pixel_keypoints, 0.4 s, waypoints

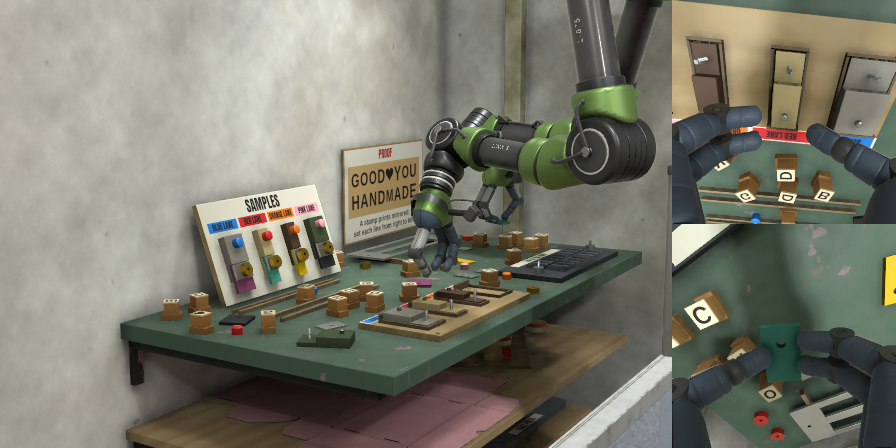R 387 -6 2286, 0 99 15, -86 8 -51, 21, tips 0 -19 129, 12 19 130, -12 18 131. L 174 89 1701, 3 98 18, -57 17 -80, 34, tips 0 26 129, 12 -25 130, -12 -25 131. Base. Camera 435, -1 -99 -16

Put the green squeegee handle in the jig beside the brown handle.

R661420499664494498656495501t500506498i500495498m500495498 L595475499589578501602569498t500500500i500500500m500501500 B506563506
